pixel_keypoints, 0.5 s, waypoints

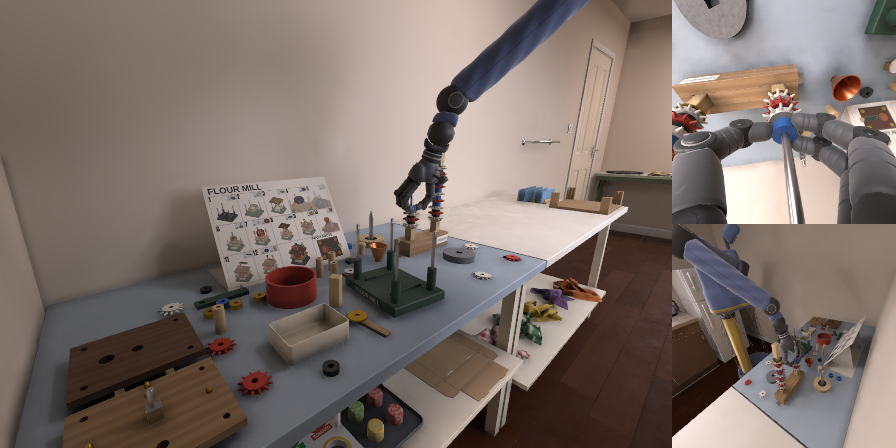R 257 -49 1045, -24 87 44, -86 2 -50, 19, tips 0 -23 159, 15 18 160, -15 19 160. Base. Camera 376, -1 -97 -25

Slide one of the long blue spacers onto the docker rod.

R586429500580477504567477496t500490501i500511500m500509500 B500500500
